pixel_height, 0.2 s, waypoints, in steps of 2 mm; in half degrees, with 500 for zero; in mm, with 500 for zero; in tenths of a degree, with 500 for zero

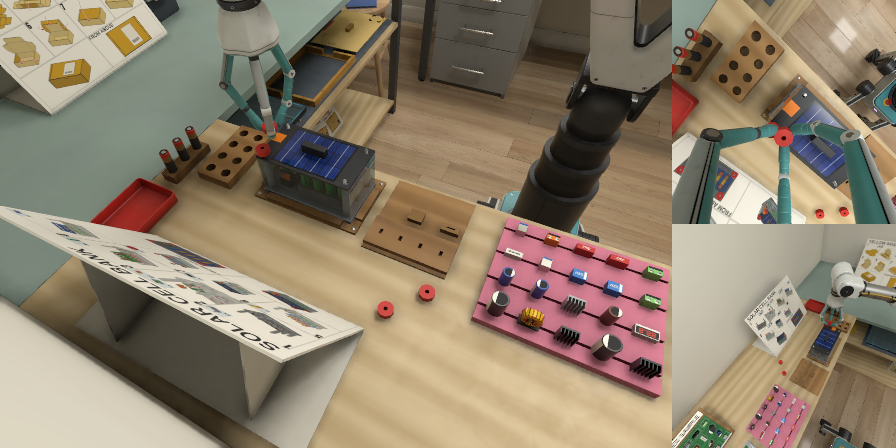R -143 439 551, -1 100 0, 96 1 -27, 20, tips 0 -16 199, 14 8 199, -15 9 199. Base. Camera 1409, -5 79 61, 100 7 0

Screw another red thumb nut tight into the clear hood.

R284111481501465499485t500507498i490494497m510494497 B500500500
